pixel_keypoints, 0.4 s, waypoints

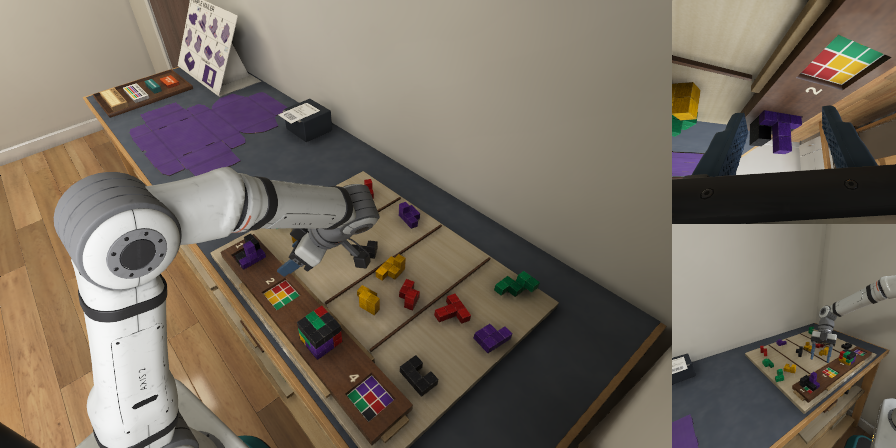R -92 70 857, -55 42 72, -35 67 -66, 62. Camera 725, -6 -72 -69

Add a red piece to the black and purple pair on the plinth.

R508491485489536478501583465
